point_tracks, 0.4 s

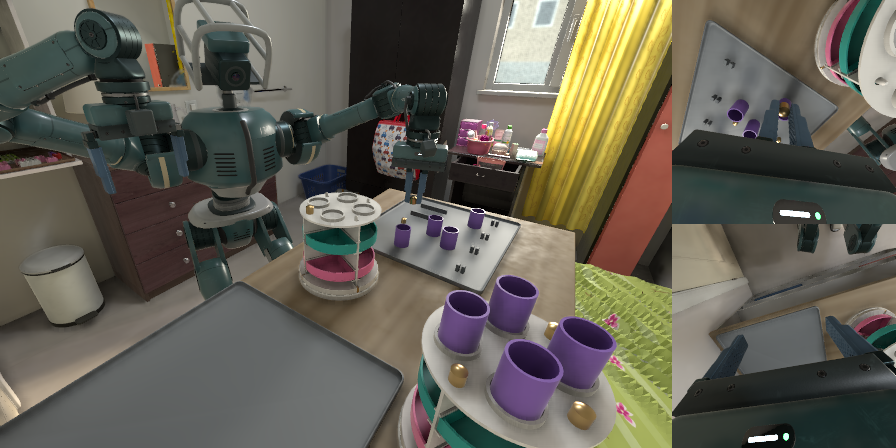R -327 -82 527, -2 89 45, 64 -34 69, 110. L 180 -62 699, -1 89 46, -95 -16 28, 15. Base. Camera 1240, 2 -89 -46
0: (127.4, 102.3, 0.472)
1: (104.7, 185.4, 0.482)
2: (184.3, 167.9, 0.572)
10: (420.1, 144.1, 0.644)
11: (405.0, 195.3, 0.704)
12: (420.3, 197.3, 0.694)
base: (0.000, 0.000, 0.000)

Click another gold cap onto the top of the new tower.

0: (127.2, 102.3, 0.472)
1: (104.5, 185.5, 0.482)
2: (184.2, 167.9, 0.571)
10: (394.3, 130.4, 0.572)
11: (383.6, 189.2, 0.630)
12: (393.2, 190.4, 0.624)
